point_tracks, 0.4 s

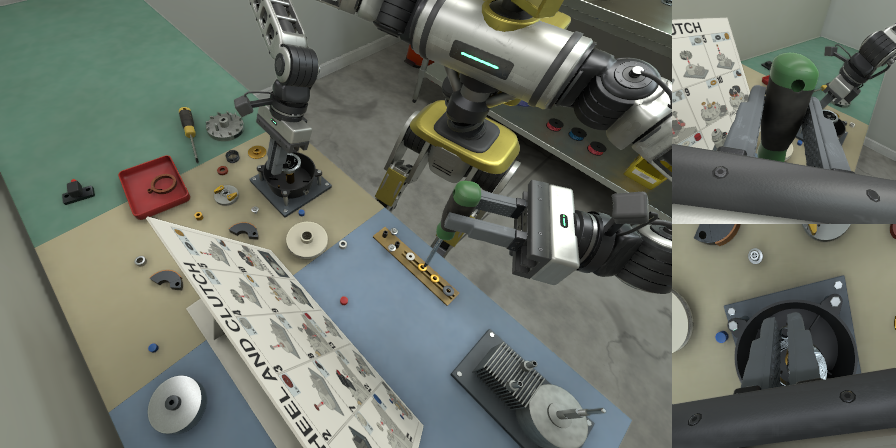R -130 -122 687, -31 70 65, -64 -65 40, 8. L 150 -18 397, -94 -27 19, 33 -78 54, 31. Base. Camera 594, 5 -55 -83
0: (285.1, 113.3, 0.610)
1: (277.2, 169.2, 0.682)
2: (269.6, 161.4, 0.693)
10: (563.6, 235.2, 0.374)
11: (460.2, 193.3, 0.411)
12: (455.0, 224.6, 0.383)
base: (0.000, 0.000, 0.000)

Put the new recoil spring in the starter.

0: (286.5, 125.3, 0.634)
1: (277.5, 177.0, 0.707)
2: (272.3, 171.5, 0.715)
10: (563.5, 235.1, 0.374)
11: (458.7, 202.3, 0.402)
12: (456.6, 214.5, 0.392)
